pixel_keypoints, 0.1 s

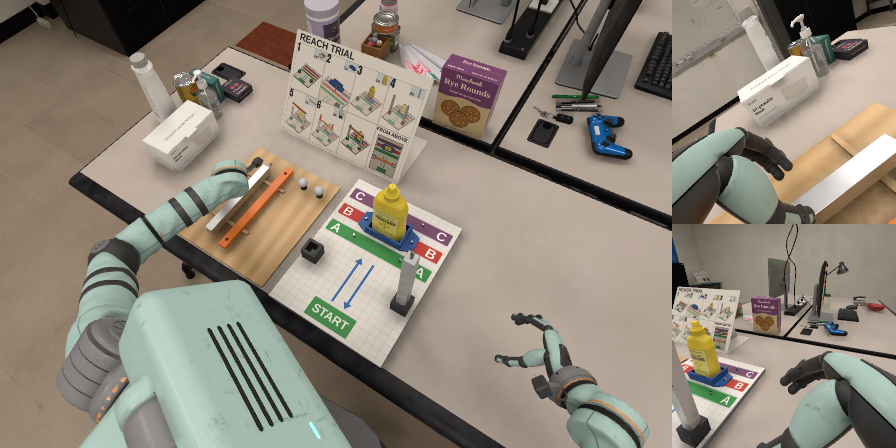R 302 199 730, -54 6 84, 55 -73 41, 68, tips 13 -1 104, 18 79 105, 4 80 106. L -274 -100 1136, 20 30 93, 83 45 -33, 39, tips 13 -14 105, 18 -65 105, 4 -65 106. Base. Camera 975, -6 -52 -85

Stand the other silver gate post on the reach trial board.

R743689500662704498682636501t500499500m500500500 L377415500405449501391438499t500500500i500500500m500500500 B500500500
